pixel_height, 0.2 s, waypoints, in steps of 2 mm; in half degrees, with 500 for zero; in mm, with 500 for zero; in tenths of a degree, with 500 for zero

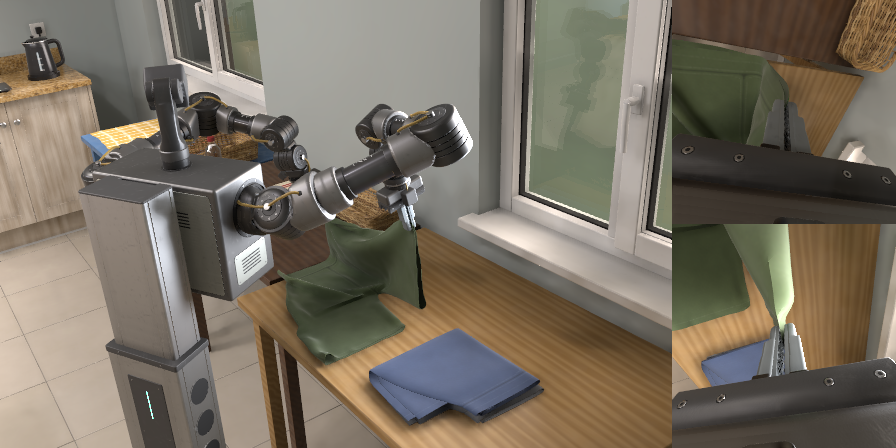R 122 797 1652, 20 97 13, 81 -24 53, 4. L -111 890 1977, 34 91 23, 76 -41 50, 3. Base. Camera 1836, -3 43 90, 100 8 0

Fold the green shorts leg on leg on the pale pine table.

R408222520500500500496 L320209473500500500497 B498500497
